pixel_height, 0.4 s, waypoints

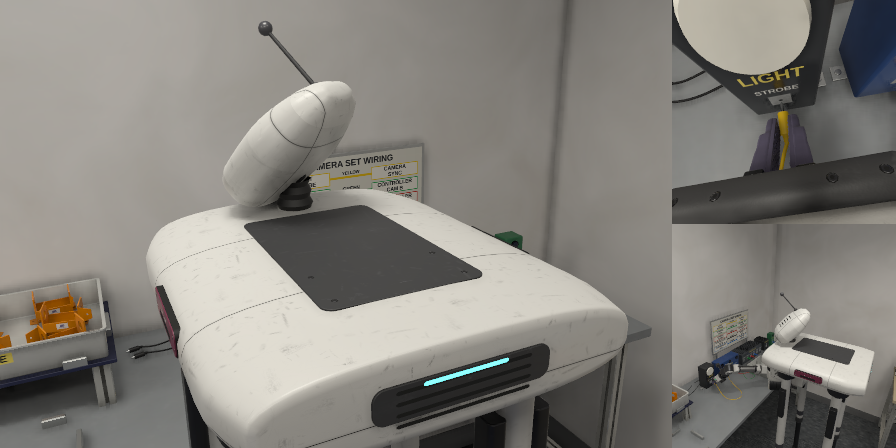R -307 781 1427, -28 74 61, 90 0 43, 11. Base. Camera 838, -1 32 95, 100 3 0

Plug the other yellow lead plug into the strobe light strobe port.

R228332058500500500489 B500500500
